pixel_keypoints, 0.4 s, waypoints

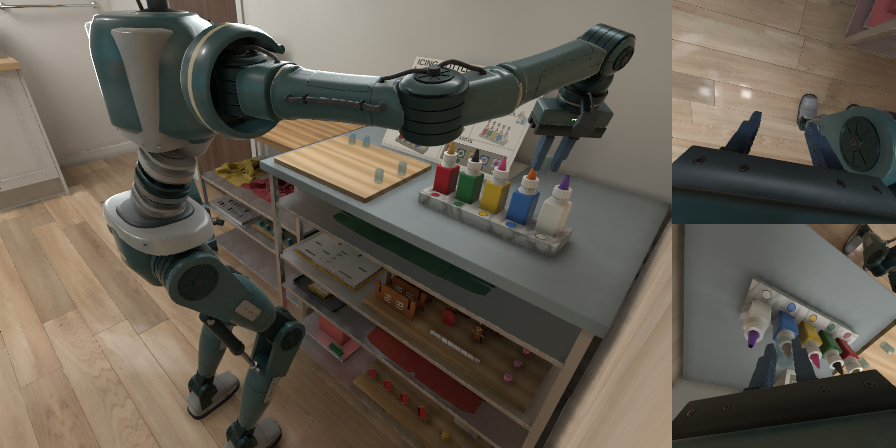R 397 -115 716, -1 70 72, -100 -7 5, 23. L -462 142 1363, -2 86 52, 71 38 -60, 61. Base. Camera 1309, 1 -85 -53

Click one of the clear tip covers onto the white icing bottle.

R766318483744408482725406485 L366516500
